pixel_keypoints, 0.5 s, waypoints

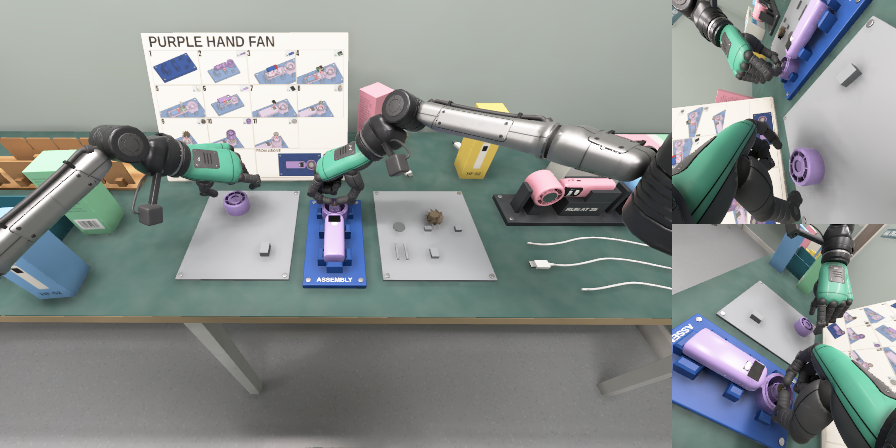R -4 -39 590, -4 66 75, -100 -5 0, 0, tips 17 36 105, 19 58 106, 7 43 73, -9 40 65, -21 39 59. L -209 -69 604, -8 25 96, -97 21 -14, 41, tips 15 -9 117, 15 -85 118, 7 -43 74, -10 -40 66, -22 -39 59. Base. Head 0 39. Camera 450, 0 -66 -75

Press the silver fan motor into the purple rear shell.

R500390489505467490489465490t500491503i498506502m500500502r499500502l500500502 L380409499381453499413443500t500501500i500500500m500500500r500500500l500500500 B500500500
